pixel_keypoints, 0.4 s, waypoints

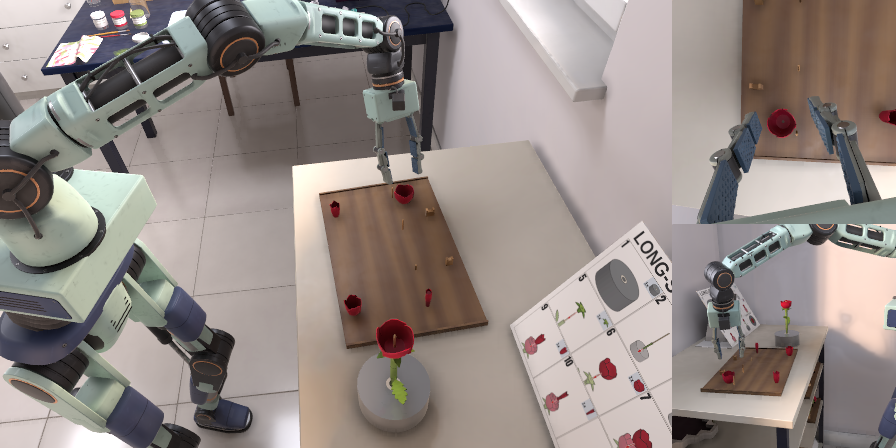R 143 -120 1077, 20 87 45, -91 33 -24, 60. Base. Camera 1629, -8 -68 -73

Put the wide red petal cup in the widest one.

R555337527579405527549423526 B500500500
